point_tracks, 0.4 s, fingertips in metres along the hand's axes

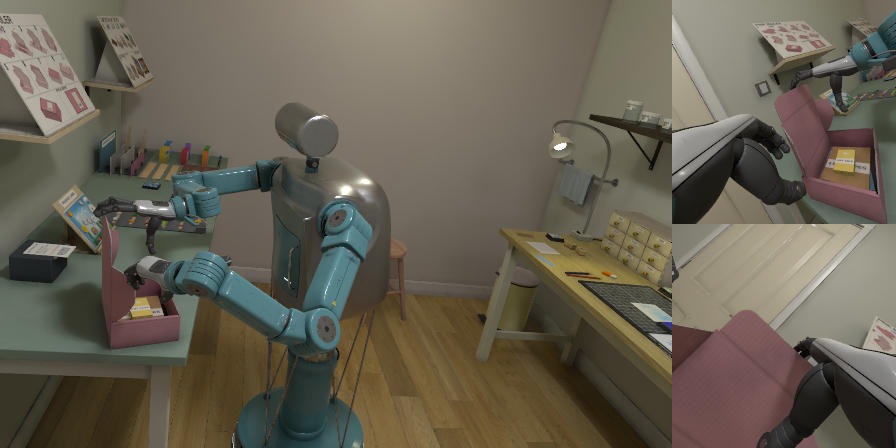R -524 32 1271, -68 73 -5, -57 -57 -59, 96, tips 16 -36 106, 21 130 107, 4 130 108. L -397 142 1116, -38 59 71, 83 56 -3, 46, tips 15 -16 124, 21 -77 125, 4 -78 125. Base. Camera 1570, 16 -93 -34
0: (155.7, 200.4, 1.277)
1: (140.1, 248.8, 1.305)
2: (101.7, 222.3, 1.237)
3 thumb: (0.016, -0.036, 0.106)
4 index: (0.021, 0.130, 0.107)
5 middle: (0.004, 0.130, 0.108)
10: (158.2, 259.0, 1.030)
11: (163.2, 297.7, 1.115)
12: (138.3, 280.5, 1.116)
13 thumb: (0.015, -0.016, 0.124)
14 index: (0.021, -0.077, 0.125)
15 middle: (0.004, -0.078, 0.125)
base: (0.000, 0.000, 0.000)

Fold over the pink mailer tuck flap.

0: (170.5, 211.4, 1.306)
1: (147.8, 256.8, 1.324)
2: (115.5, 226.6, 1.257)
3 thumb: (0.015, -0.037, 0.106)
4 index: (0.021, 0.129, 0.107)
5 middle: (0.005, 0.130, 0.108)
10: (158.1, 258.9, 1.030)
11: (163.2, 297.7, 1.115)
12: (138.3, 280.5, 1.116)
13 thumb: (0.014, -0.016, 0.124)
15 middle: (0.004, -0.077, 0.125)
